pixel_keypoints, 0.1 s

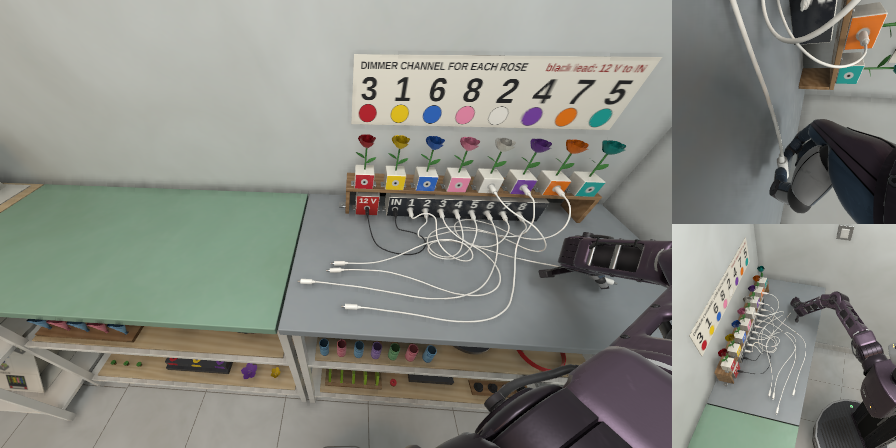R 635 134 613, 64 74 21, 51 -61 61, 2, tips 14 28 90, 15 49 92, 6 37 53, -9 34 48, -18 34 43. Base. Camera 543, 0 -73 -68

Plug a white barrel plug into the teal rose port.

R746519475769573489767565484t500505497i501495496m500500500r500500500l500501499
